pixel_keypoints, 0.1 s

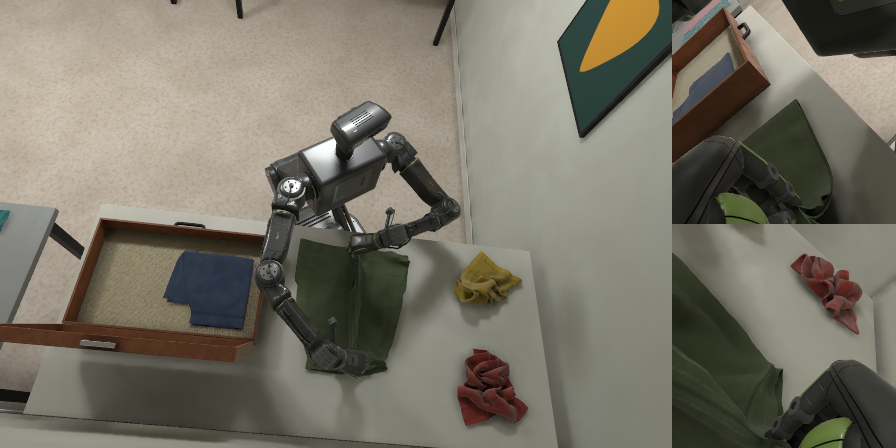R 53 461 1379, -11 44 89, 99 11 6, 0, tips 15 37 125, 21 51 126, 1 50 126, -13 47 121, -27 49 110. L 81 94 1555, -10 43 90, 99 12 6, 0, tips 14 -49 121, 22 -59 127, 4 -55 125, -13 -49 122, -27 -51 109. Base. Camera 1516, 10 -43 -90

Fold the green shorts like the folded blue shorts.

R520694496t505537481i498479490m503490494r500500500l500500500 L525516496t505477487i497524489m501509496r500500500l500500500 B500500500
